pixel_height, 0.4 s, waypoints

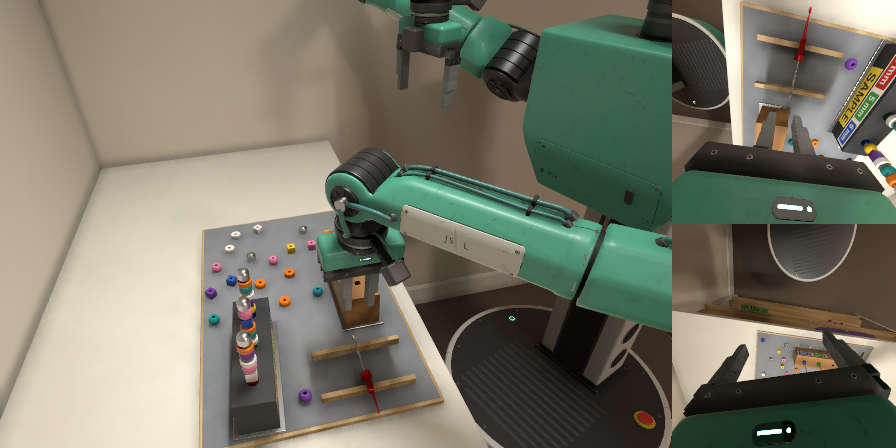R 153 287 832, 0 100 -1, 53 -1 -85, 110. L 19 483 497, -3 99 10, -97 0 -23, 23. Camera 587, -2 57 82, 100 3 0

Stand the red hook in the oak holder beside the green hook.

R423090300 L361341070446500488500
